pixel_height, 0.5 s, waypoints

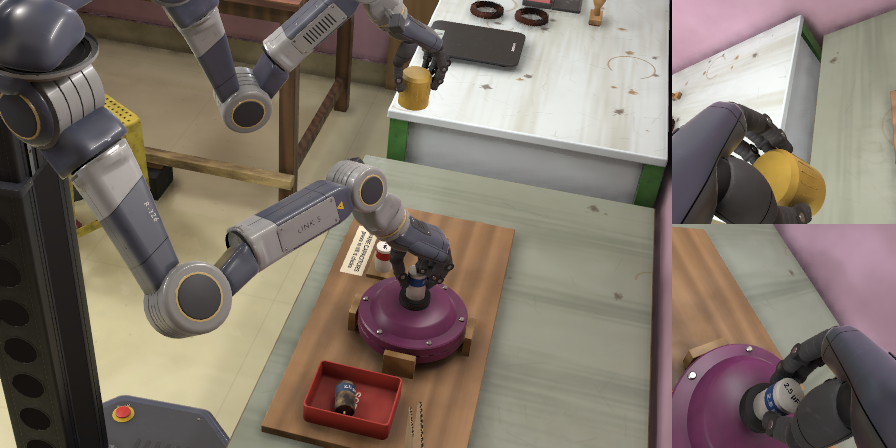R 168 992 1163, 1 100 0, 97 -1 25, 22, tips 15 28 124, 23 64 126, 7 65 125, -10 43 56, -22 42 51. L 187 871 1574, 0 100 0, -96 1 -28, 50, tips 15 -13 124, 21 -76 126, 4 -80 125, -13 -76 121, -27 -75 109. Base. Camera 1123, 3 61 79, 100 -4 0

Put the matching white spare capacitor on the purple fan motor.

R415283122500500501485t502528490i498485495m499488495r500499500l500500501 L418083252500500500485t499489499i500503500m500505499r501503500l500500500
